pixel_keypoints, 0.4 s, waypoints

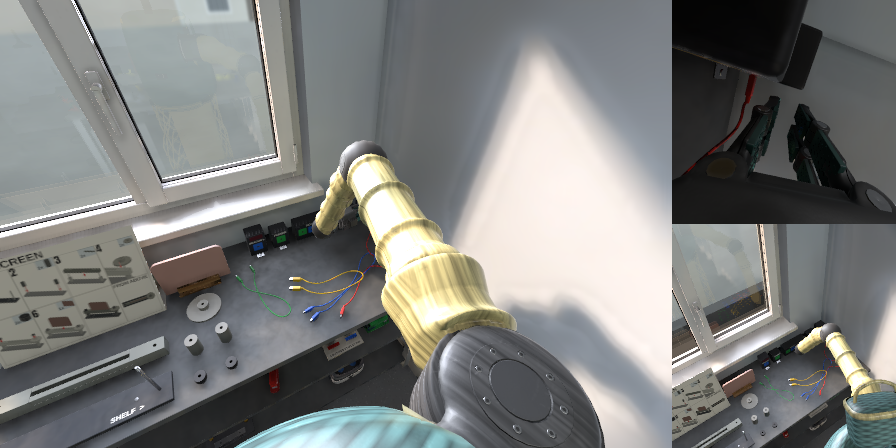R 136 -69 1217, 81 -37 45, 1 -77 -64, 23. Camera 844, 0 -75 -66

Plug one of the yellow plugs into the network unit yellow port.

R508490501530481501531469501
